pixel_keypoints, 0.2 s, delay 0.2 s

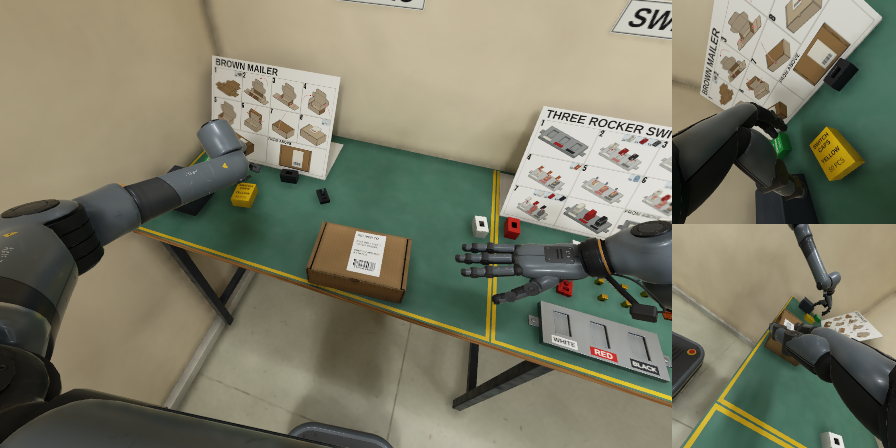R 336 125 599, -14 58 80, -93 -34 9, 47, tips 71 87 86, 33 144 96, 6 157 97, -22 148 93. L -294 -153 864, -40 51 76, -15 78 -61, 82, tips 17 2 124, 28 -96 125, 6 -96 125, -13 -40 67. Base. Head 10 52. Camera 1514, 0 -62 -79

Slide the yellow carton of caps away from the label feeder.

R713549501685602501655586500t500501500i501502496m500500500r500500500 L406381514392446510405407515t500500500i500500500m500500500r500499500 B500500500
